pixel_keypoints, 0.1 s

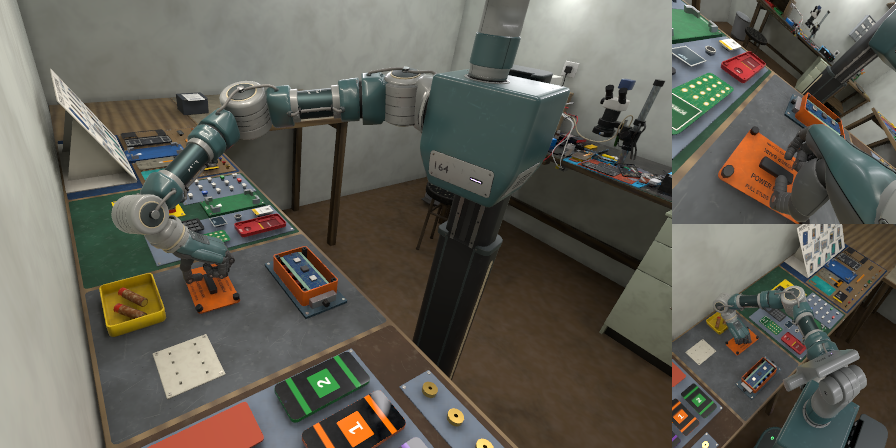R -271 118 849, -7 84 53, 86 -21 46, 13, tips 17 27 107, 17 66 108, 6 43 74, -10 40 66, -21 39 60. Base. Camera 591, 8 -85 -52

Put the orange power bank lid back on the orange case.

R368512501364586499382578503t500500500i500500500m499500500r500500499l501500499 B500500500
